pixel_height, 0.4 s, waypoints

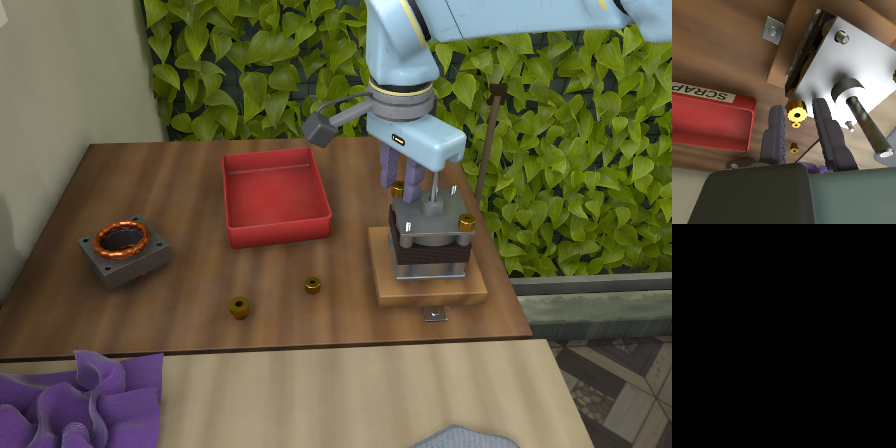R 66 358 520, 0 100 0, 63 0 -78, 26. Camera 463, 0 63 77, 100 -1 0

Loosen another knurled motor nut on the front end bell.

R401177105500609500500
